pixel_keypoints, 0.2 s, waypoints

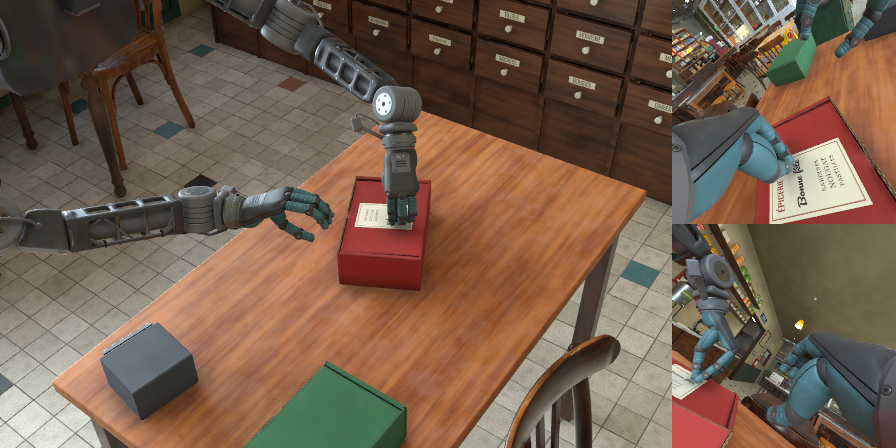R -35 3 1459, 83 50 23, 52 -57 -64, 50, tips 15 14 124, 21 79 126, 4 79 125, -13 80 122. L 117 -12 1578, 5 79 61, -4 -61 79, 0, tips 14 -44 123, 21 -51 125, 4 -49 124, -12 -51 122. Base. Camera 1914, -5 -76 -65

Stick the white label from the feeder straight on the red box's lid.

R425450500472516499489485502t500501500i500500500m500500500r500500500 L558398513558469512559478512t502489495i499509497m500502499r500499500 B500500500
